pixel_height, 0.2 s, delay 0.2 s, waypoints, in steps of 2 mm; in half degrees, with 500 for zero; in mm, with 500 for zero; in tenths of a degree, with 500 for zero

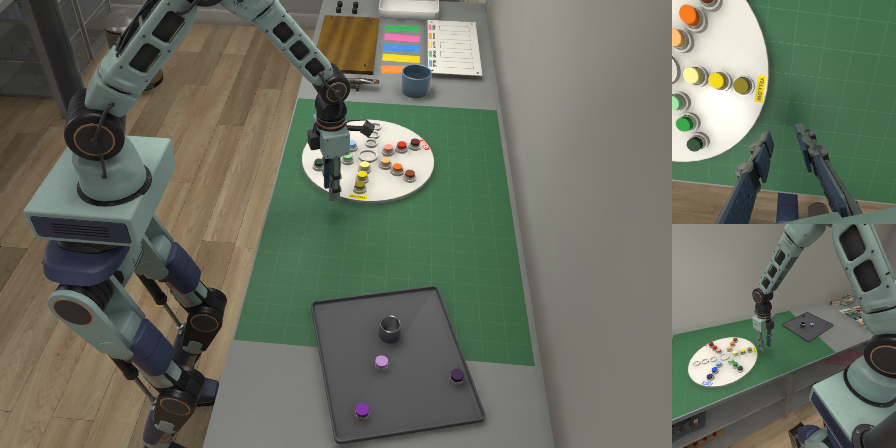R -5 963 1132, 1 100 1, 28 1 -96, 35. Base. Camera 1867, 0 69 72, 100 0 0

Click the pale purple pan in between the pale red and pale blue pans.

R341215452500521499500 B500501500
